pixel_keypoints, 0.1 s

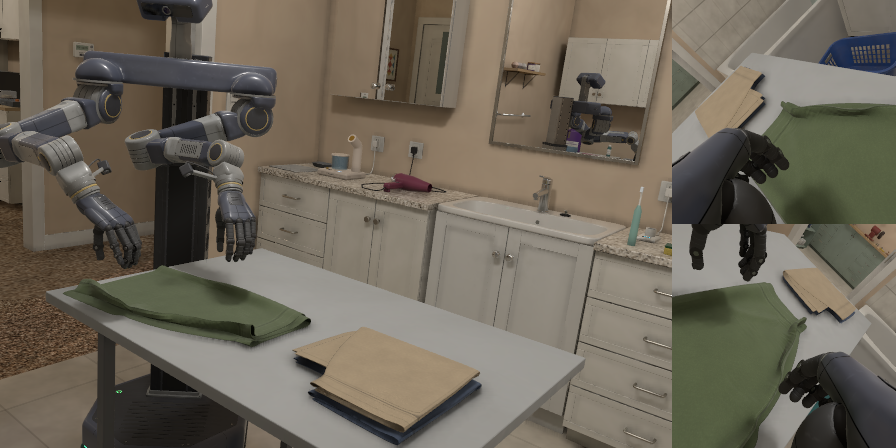R -464 70 1315, -6 96 28, 95 14 -27, 62, tips 15 8 124, 21 85 126, 4 85 126, -13 86 122, -27 88 109. L -254 62 1433, -14 97 17, -48 -22 85, 63, tips 15 -8 124, 21 -85 125, 4 -86 125, -12 -86 122, -28 -88 109. Base. Camera 1326, 9 -97 -22

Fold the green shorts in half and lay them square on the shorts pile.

R287476498276552503306563495t500500500i500500500m500500500r500500500l500500500 L394468514379536512397551513t500500500i500500500m500500500r500500500 B500500500
